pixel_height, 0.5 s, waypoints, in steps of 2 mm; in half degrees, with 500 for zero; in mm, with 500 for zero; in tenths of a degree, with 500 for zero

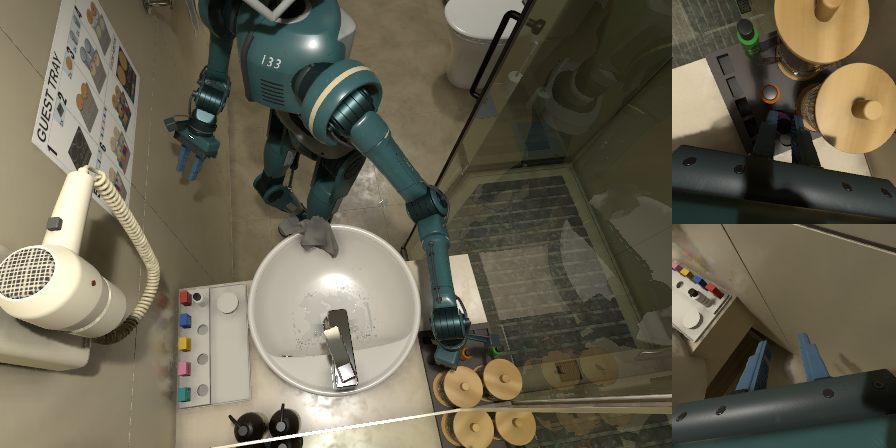R -370 930 580, -42 74 -53, -79 0 62, 35. L 327 1016 124, 34 92 -17, -43 -1 -90, 18. Base. Camera 1912, 3 91 42, 100 -3 0

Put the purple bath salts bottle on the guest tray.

R186171491 L455354445500500500494 B500500500
